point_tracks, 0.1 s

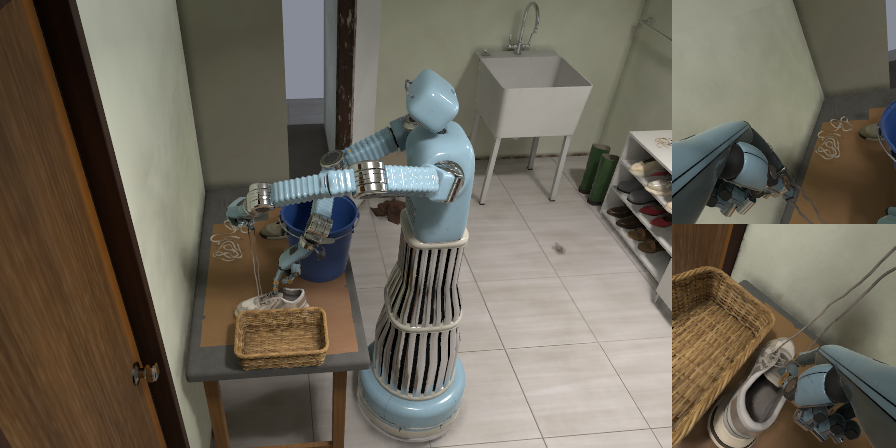R -137 196 1940, 36 72 60, -93 31 18, 0, tips 34 119 86, 32 166 127, 6 63 69, -9 58 63, -21 58 57. L -265 5 1753, 23 73 64, 74 30 -60, 0, tips 16 -85 124, 18 -93 128, 6 -70 80, -10 -65 57, -22 -62 51. Camera 1477, 1 -79 -61
0: (280.3, 256.5, 1.868)
1: (297.5, 279.8, 1.938)
2: (292.1, 281.5, 1.941)
3: (0.034, 0.119, 0.086)
4: (0.032, 0.166, 0.127)
5: (0.006, 0.063, 0.069)
6: (-0.009, 0.058, 0.063)
7: (-0.021, 0.058, 0.057)
10: (235.9, 194.9, 1.676)
11: (251.1, 225.7, 1.747)
12: (246.9, 223.7, 1.759)
13: (0.016, -0.085, 0.124)
14: (0.018, -0.093, 0.128)
15: (0.006, -0.070, 0.080)
16: (-0.010, -0.065, 0.057)
17: (-0.022, -0.062, 0.051)

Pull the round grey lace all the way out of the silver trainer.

0: (275.5, 255.4, 1.864)
1: (293.0, 278.7, 1.933)
2: (287.6, 280.4, 1.937)
3: (0.035, 0.119, 0.087)
5: (0.006, 0.063, 0.068)
10: (235.9, 195.1, 1.676)
11: (251.2, 225.9, 1.747)
12: (247.0, 223.9, 1.759)
13: (0.019, -0.105, 0.115)
14: (0.022, -0.071, 0.119)
15: (0.007, -0.070, 0.076)
17: (-0.021, -0.062, 0.051)
